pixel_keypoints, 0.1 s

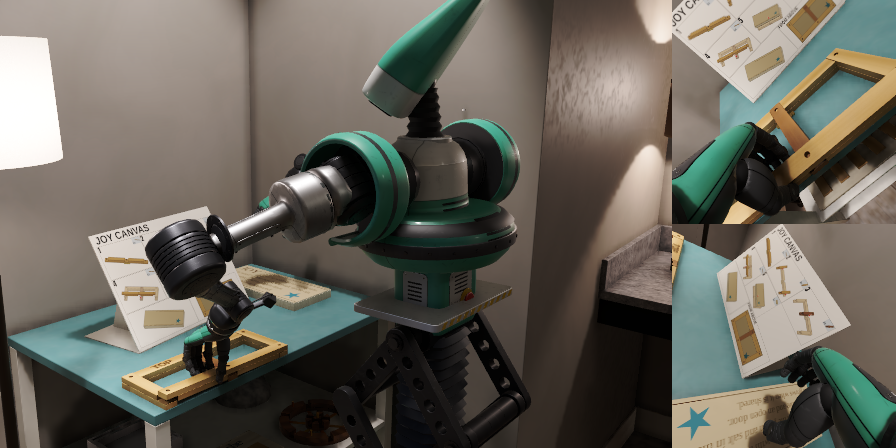R -184 30 1953, -2 97 24, -98 4 -21, 60, tips 15 9 124, 21 84 125, 4 84 125, -13 85 122, -27 87 109. L -262 319 1451, -1 97 23, 69 18 -70, 22, tips 15 -25 125, 21 -63 126, 3 -61 125, -13 -59 122, -27 -58 109. Base. Camera 676, 1 -97 -23

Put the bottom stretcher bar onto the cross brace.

R435453500450513501420515500t500500500m500501500r500499500l501499500 L374643498380725502373719495t499471490i500515494m501510496r501506498 B500500500
